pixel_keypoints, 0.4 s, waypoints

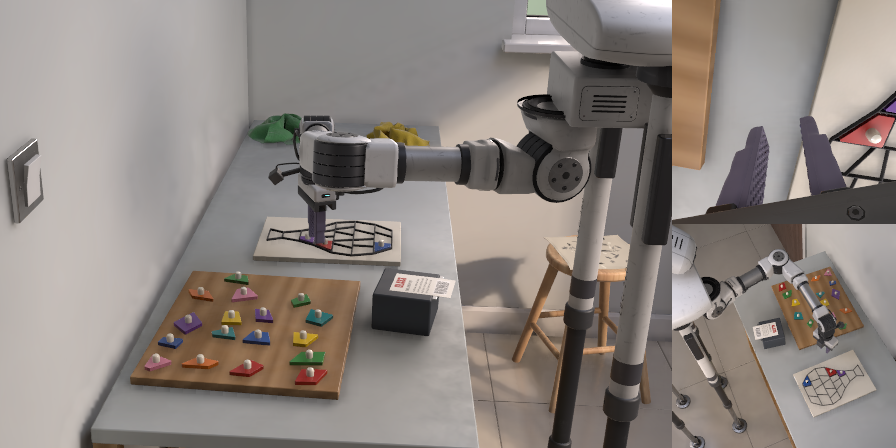R -41 21 1970, -1 92 38, -35 -36 87, 26. Base. Camera 851, 2 -92 -38

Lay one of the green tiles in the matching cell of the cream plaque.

R411455459415544460409531461 B500500500
